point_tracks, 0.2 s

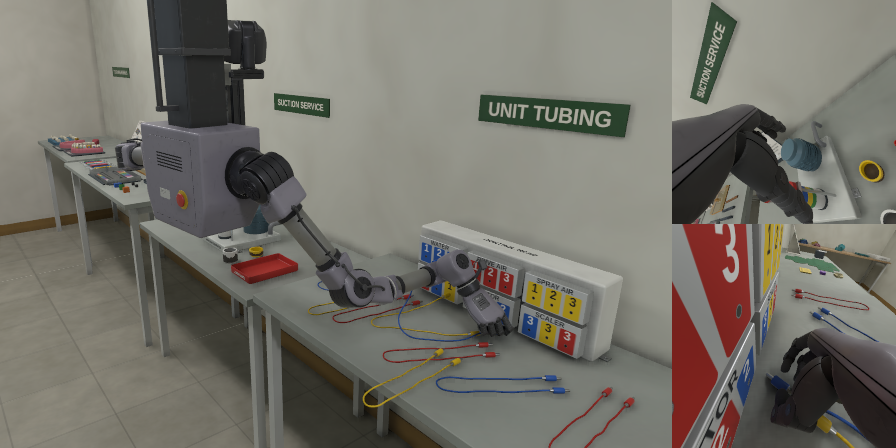R 447 298 1429, 32 80 51, 43 36 -83, 12, tips 15 27 108, 23 65 109, 5 43 75, -11 40 66, -27 37 59. L -366 -197 2014, -19 80 57, -60 37 -71, 96, tips 15 12 123, 26 -105 124, 5 -106 125, -16 -106 122, -40 -102 103. Base. Camera 730, 1 -95 -31
0: (488.2, 299.0, 1.367)
1: (491.5, 327.0, 1.442)
2: (499.5, 333.1, 1.415)
3: (0.015, 0.027, 0.108)
4: (0.023, 0.065, 0.109)
5: (0.005, 0.043, 0.075)
6: (-0.011, 0.040, 0.066)
7: (-0.027, 0.037, 0.059)
10: (244.4, 145.7, 1.945)
11: (230.8, 177.3, 1.973)
12: (252.4, 168.4, 2.055)
13: (0.015, 0.012, 0.123)
14: (0.026, -0.105, 0.124)
15: (0.005, -0.106, 0.125)
16: (-0.016, -0.106, 0.122)
17: (-0.040, -0.102, 0.103)
base: (0.000, 0.000, 0.000)

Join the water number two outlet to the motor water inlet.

0: (488.8, 300.7, 1.374)
1: (492.7, 329.0, 1.447)
2: (500.3, 335.2, 1.420)
4: (0.022, 0.065, 0.109)
5: (0.005, 0.043, 0.074)
7: (-0.027, 0.038, 0.059)
